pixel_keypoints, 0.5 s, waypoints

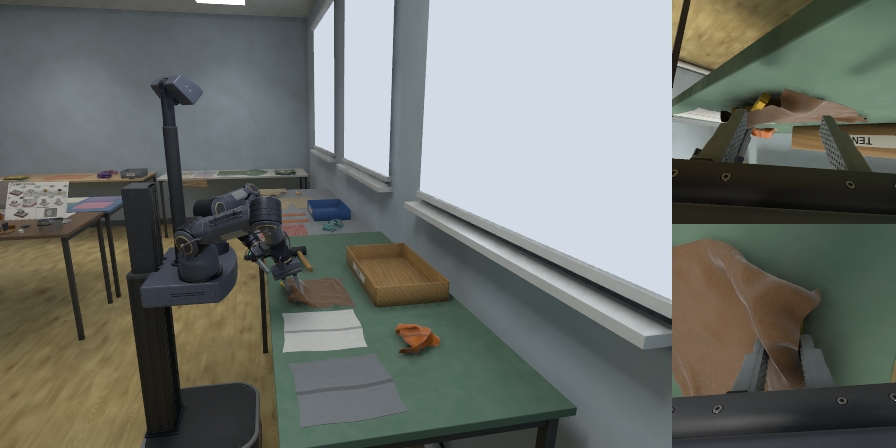R -163 261 1597, 29 91 29, -94 33 -10, 30. L -274 194 1781, 63 69 -35, 63 -19 75, 70. Base. Camera 688, 0 -97 -25

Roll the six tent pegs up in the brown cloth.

R449556501466593501451601500 B500500500
